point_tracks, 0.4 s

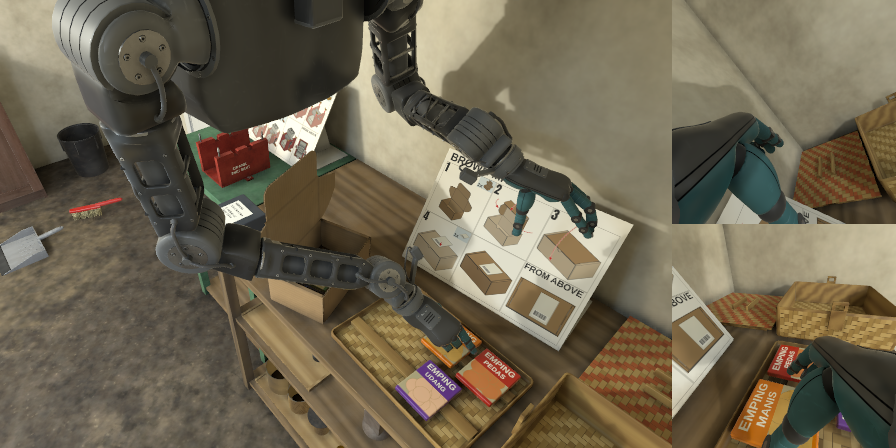R 243 227 951, 42 45 79, 61 50 -61, 67, tips 15 -9 124, 15 103 125, 7 43 74, -10 40 66. L 387 11 815, 33 82 47, -82 1 57, 96, tips 15 12 123, 21 -106 124, 4 -106 125, -13 -107 122. Base. Camera 832, 0 -77 -64
0: (437.2, 315.2, 0.856)
1: (435.4, 318.4, 0.977)
2: (467.4, 345.3, 0.924)
3: (0.015, -0.009, 0.124)
4: (0.015, 0.103, 0.125)
5: (0.007, 0.043, 0.074)
6: (-0.010, 0.040, 0.066)
10: (542.2, 171.2, 0.759)
11: (516.2, 229.4, 0.848)
12: (586.8, 229.3, 0.782)
13: (0.015, 0.012, 0.123)
14: (0.021, -0.106, 0.124)
15: (0.004, -0.106, 0.125)
16: (-0.013, -0.107, 0.122)
base: (0.000, 0.000, 0.000)

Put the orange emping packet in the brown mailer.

0: (434.4, 322.7, 0.874)
1: (432.8, 324.9, 0.995)
2: (464.1, 351.7, 0.942)
4: (0.015, 0.102, 0.125)
10: (542.0, 171.4, 0.759)
11: (516.0, 229.6, 0.848)
12: (586.6, 229.5, 0.783)
